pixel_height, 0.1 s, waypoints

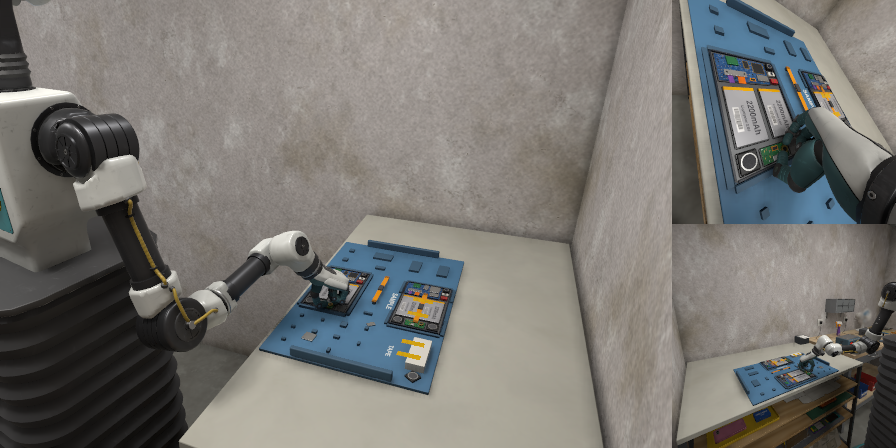R -11 672 998, 0 100 0, 91 0 40, 4, tips 17 33 106, 19 58 107, 7 45 63, -10 43 56, -22 42 51. Base. Camera 682, 0 40 91, 100 0 0

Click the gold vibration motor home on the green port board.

R330303021500500500501t500501500i499502500m500500502r500499501l500500500 B500500500
